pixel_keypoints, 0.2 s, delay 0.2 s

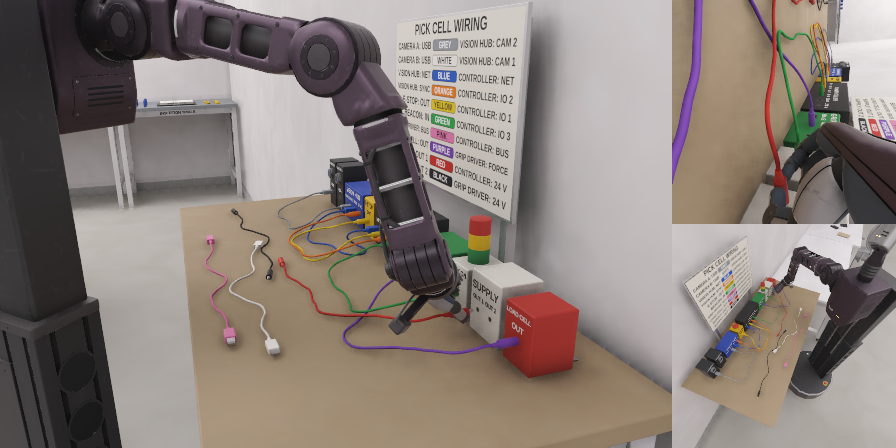R 183 134 825, 67 61 41, -30 -28 91, 3, tips 15 26 91, 16 46 92, 6 38 53, -9 36 47, -18 35 42. Base. Camera 417, -2 -95 -30

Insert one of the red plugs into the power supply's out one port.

R578562505630635507623627501t500506497i502494497m500500500r500500500l500500500 B500500500
